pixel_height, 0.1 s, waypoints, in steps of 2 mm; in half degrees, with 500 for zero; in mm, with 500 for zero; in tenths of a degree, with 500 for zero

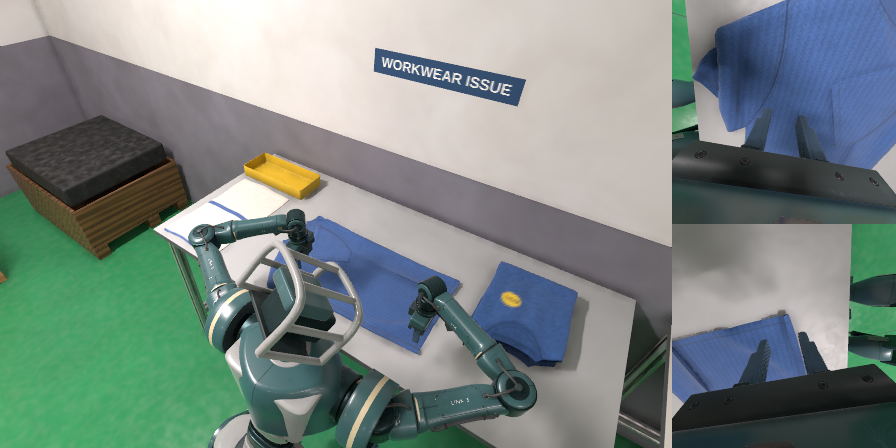R 257 1023 669, -2 100 1, -58 -1 -81, 40. L -121 1027 971, 4 100 6, 57 -8 82, 34. Base. Camera 1923, 0 66 75, 100 0 0

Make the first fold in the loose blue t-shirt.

R418335441500501500504 L283276443499500501504 B500500500
